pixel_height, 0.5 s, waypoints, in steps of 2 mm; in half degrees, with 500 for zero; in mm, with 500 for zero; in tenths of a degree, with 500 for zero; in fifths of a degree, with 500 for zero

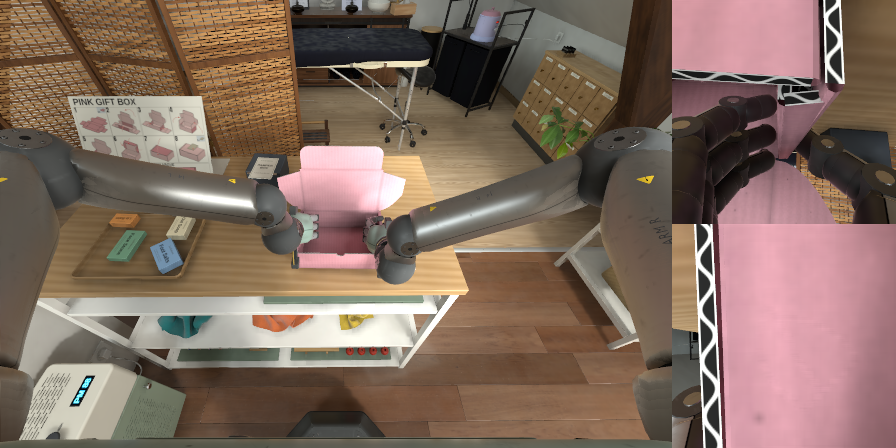R 125 562 484, 4 51 86, -100 0 5, 5, tips 0 -11 144, 23 11 144, 0 11 145, -23 0 141. L -98 561 491, 3 69 72, -100 -1 4, 10, tips 0 14 142, 23 -14 144, 0 -13 144, -23 -13 144. Base. Head 0 49. Camera 1486, 0 75 66, 100 0 0

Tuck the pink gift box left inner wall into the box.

R380228458498500500495t500511496i500494498m500494498r500501501 L300221468523500499497t500497499i500500500m500501500r500500500 B500500500 E500500
